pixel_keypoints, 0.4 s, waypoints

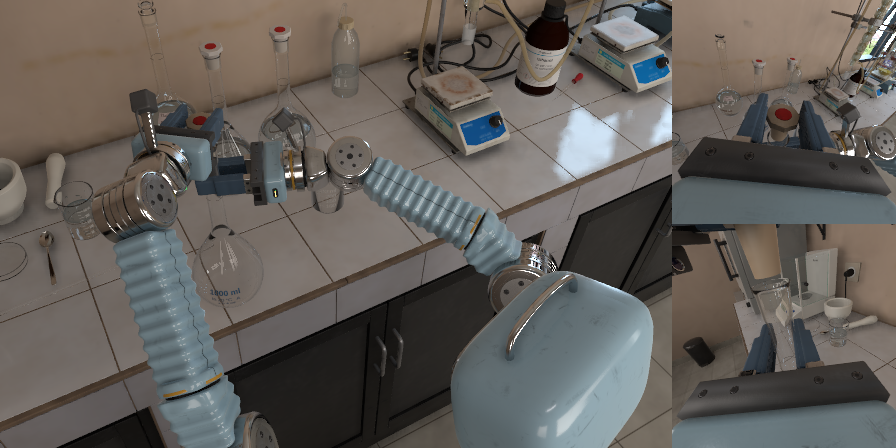R -201 -70 994, -100 10 -2, -8 -72 69, 26. L -192 -149 913, 16 -58 80, 99 12 -11, 41. Camera 939, 0 -70 -72

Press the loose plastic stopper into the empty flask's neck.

R446419500368437509370424491 L334408503382346503347341502
